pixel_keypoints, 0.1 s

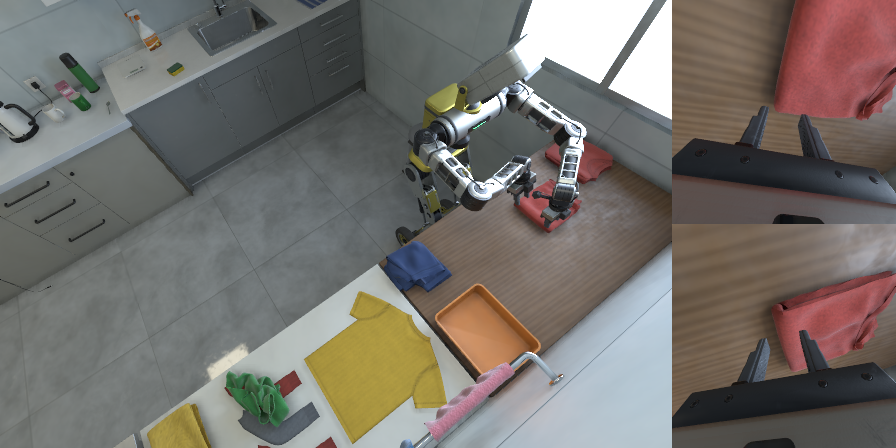R 810 -110 1415, 42 60 68, 79 -61 4, 43. L 892 -11 1343, 33 49 81, 79 -61 5, 43. Base. Camera 1345, -14 -50 -86

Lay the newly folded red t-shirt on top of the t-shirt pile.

R683434507677469507688456507 L719474507718490507706503507 B500500500
